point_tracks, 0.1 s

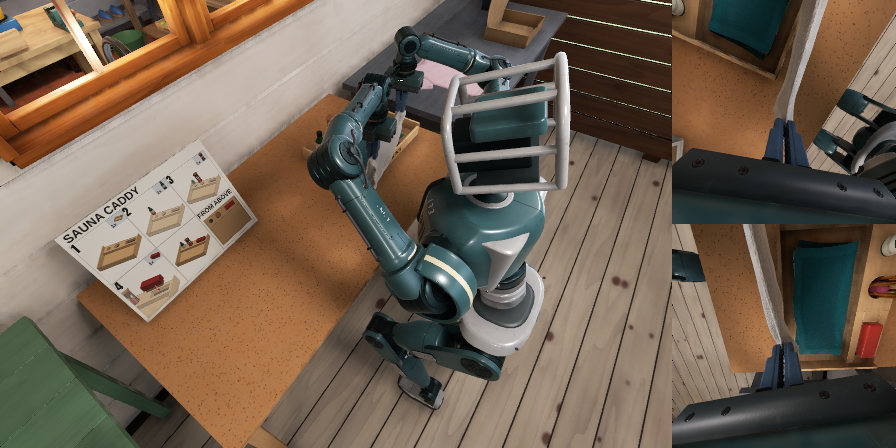R 208 -376 1146, 6 61 79, -89 -32 31, 4. L 106 -202 1023, 5 61 79, 90 32 -30, 5. Base. Camera 883, -5 -61 -79
0: (403.2, 70.9, 1.051)
1: (403.2, 107.1, 1.142)
2: (396.1, 105.5, 1.150)
10: (373.4, 117.4, 0.929)
11: (375.7, 153.9, 1.019)
12: (367.7, 151.7, 1.027)
base: (0.000, 0.000, 0.000)

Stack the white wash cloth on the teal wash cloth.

0: (403.2, 70.9, 1.051)
1: (402.6, 106.9, 1.143)
2: (396.7, 105.6, 1.149)
10: (373.1, 117.6, 0.929)
11: (374.7, 154.0, 1.020)
12: (368.2, 152.1, 1.026)
base: (0.004, -0.002, -0.018)
